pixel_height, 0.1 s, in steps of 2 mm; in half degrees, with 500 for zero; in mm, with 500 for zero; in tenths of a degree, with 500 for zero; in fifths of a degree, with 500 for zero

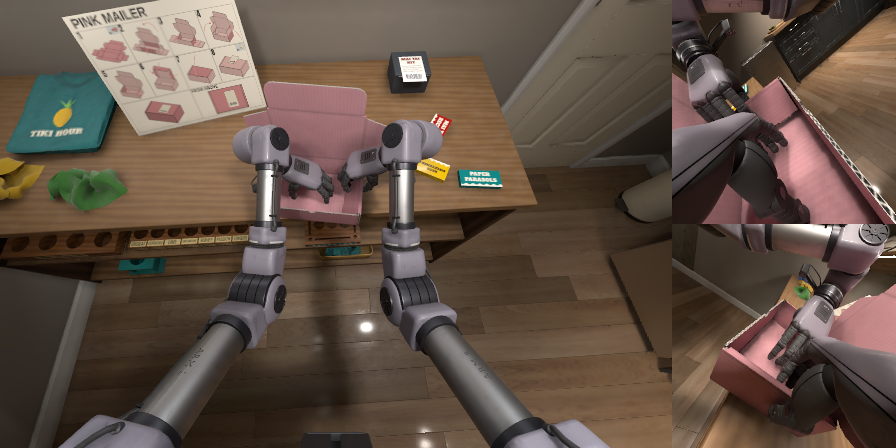R 58 616 349, -4 100 1, -99 -4 11, 30, tips 15 26 124, 23 70 125, 5 71 125, -12 66 122, -32 66 109. L -74 649 338, 1 100 -2, -100 1 6, 80, tips 15 0 125, 25 -94 126, 5 -95 125, -15 -94 122, -38 -93 108. Base. Head 0 69. Camera 1526, 0 93 36, 100 0 0

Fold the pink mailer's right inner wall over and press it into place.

R357189450499500497494t500506499i500498499m500499499r500501499l501498500 L310199433498499503503t500500500i500500499m500495501r500500500l500500500 B500500500
